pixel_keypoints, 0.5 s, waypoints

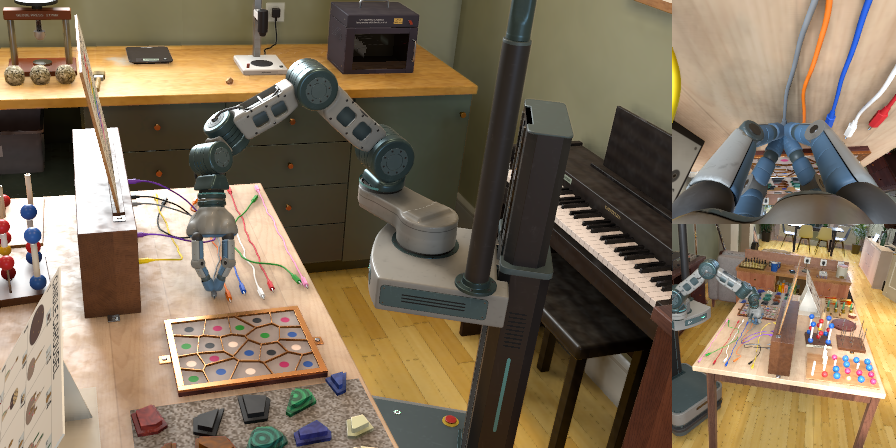R -258 123 1694, 3 100 -2, 83 -4 -56, 1, tips 0 -11 159, 12 0 160, 0 9 158, -10 0 158. Base. Camera 925, 7 -89 -45

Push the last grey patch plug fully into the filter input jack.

R383459503378544502382544503t500516491i478500487m500481489r519500489 B500500500
